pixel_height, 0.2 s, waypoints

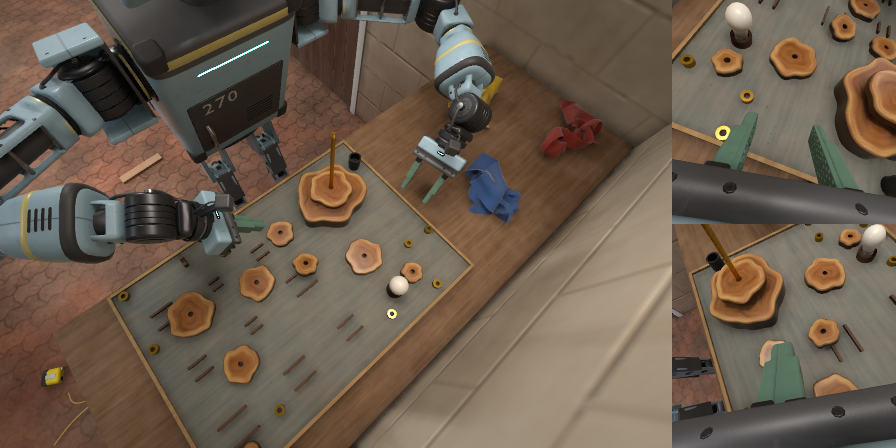R -140 606 265, 62 73 28, 43 -1 -90, 0. L 225 670 392, -44 71 -55, -77 0 63, 54. Base. Camera 794, 4 91 41, 100 -4 0

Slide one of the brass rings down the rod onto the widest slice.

R248231202501499497500 L417210102500503500500 B500500500
